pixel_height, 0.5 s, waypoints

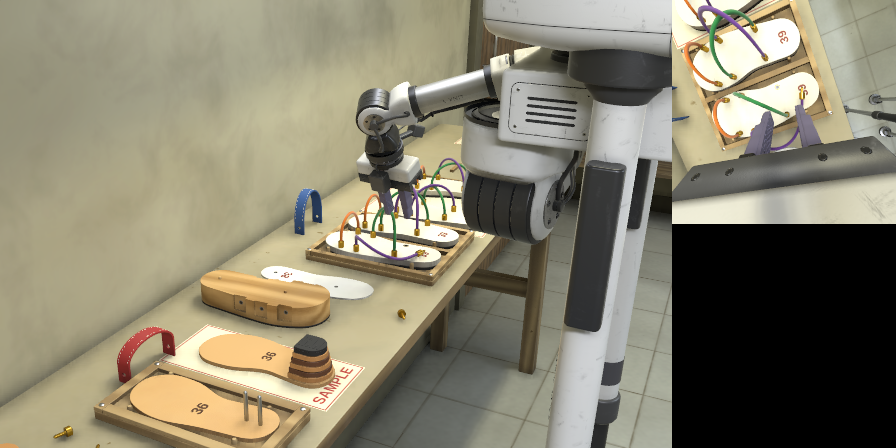R 119 530 1406, 22 92 31, 82 0 -58, 32. Base. Camera 659, 0 37 93, 100 0 0

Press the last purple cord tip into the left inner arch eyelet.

R412230090543519466500 B500500500
